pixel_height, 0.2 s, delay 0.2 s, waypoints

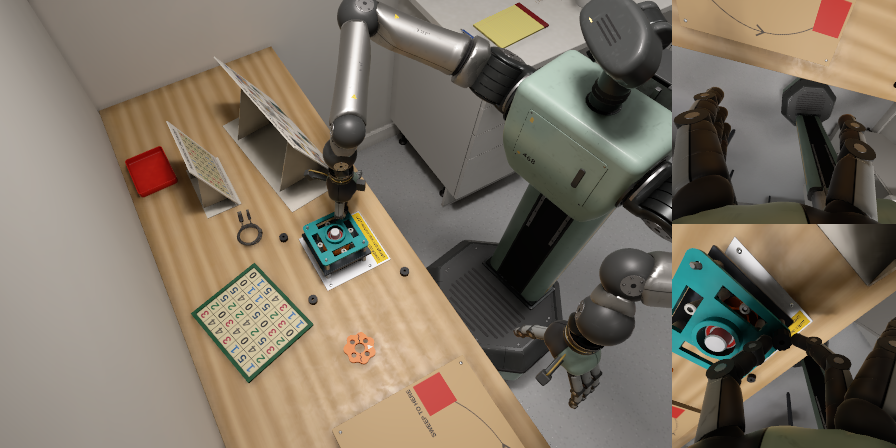R -21 1100 714, 1 100 5, 21 -5 98, 21, tips 0 -23 145, 23 106 126, 0 16 147, -23 103 128. L 368 945 256, 0 100 0, -60 0 80, 126, tips 0 76 145, 23 -74 147, 0 -74 147, -23 -74 147. Base. Camera 1222, -3 86 51, 100 4 0

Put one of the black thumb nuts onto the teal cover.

R343205122500606500485t500507497i500500500m500492497r500502497 L550361277500500500500 B500499500
